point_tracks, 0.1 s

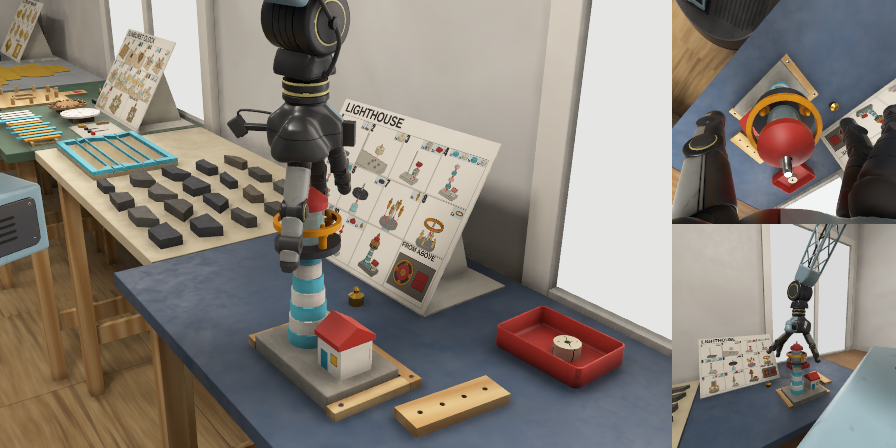R -41 2 1007, -1 91 42, 19 -41 89, 152, tips 0 -93 176, 30 125 157, 0 90 178, -30 124 157. Camera 576, 0 -93 -37
0: (305.0, 141.0, 0.957)
1: (289.9, 252.4, 0.930)
2: (318.5, 200.9, 1.084)
3: (0.000, -0.093, 0.176)
4: (0.030, 0.125, 0.157)
5: (0.000, 0.090, 0.178)
6: (-0.030, 0.124, 0.157)

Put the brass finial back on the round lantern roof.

0: (304.9, 110.5, 0.942)
1: (289.4, 222.8, 0.915)
2: (318.6, 174.8, 1.069)
4: (0.030, 0.125, 0.156)
